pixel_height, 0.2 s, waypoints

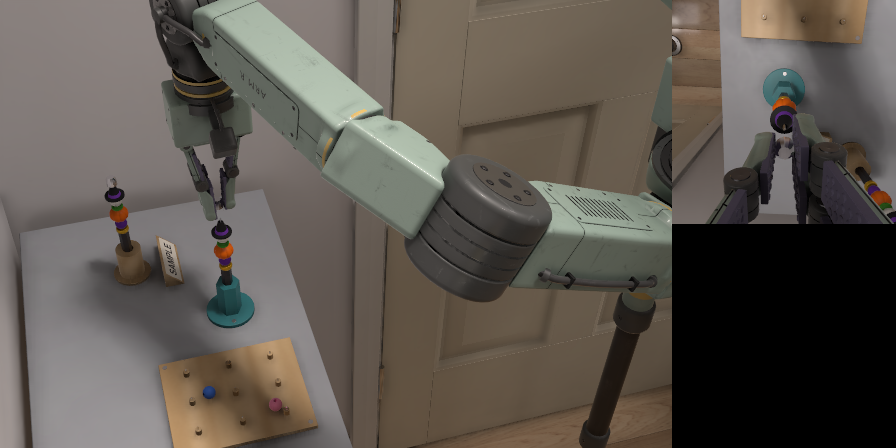R -137 728 845, 0 100 0, -95 0 -32, 11. Base. Camera 914, 0 68 74, 100 0 0

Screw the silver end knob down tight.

R216194184500500500496 B500500500
